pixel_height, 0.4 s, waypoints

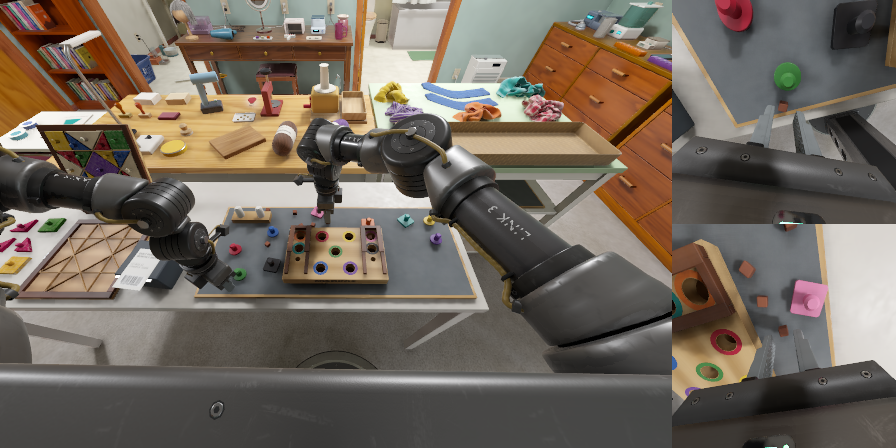R -27 573 467, 0 100 0, 6 0 100, 27. L -296 570 231, 0 100 0, 87 0 -49, 28. Base. Head 1 53. Camera 626, 0 80 60, 100 0 0

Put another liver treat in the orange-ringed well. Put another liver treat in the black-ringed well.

R327218034500496500500 L227286033500499500500 B500500500
